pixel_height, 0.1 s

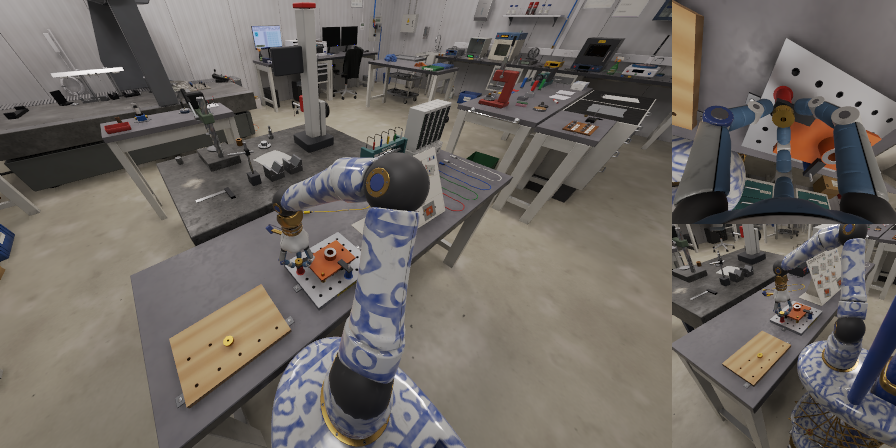R -125 606 467, 1 100 0, 82 -1 58, 30, tips 0 -23 145, 20 11 145, -20 11 146. Base. Camera 684, 0 68 73, 100 0 0

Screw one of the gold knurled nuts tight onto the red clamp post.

R298260078500445500503t500498501i502501501m499501501 B500500500
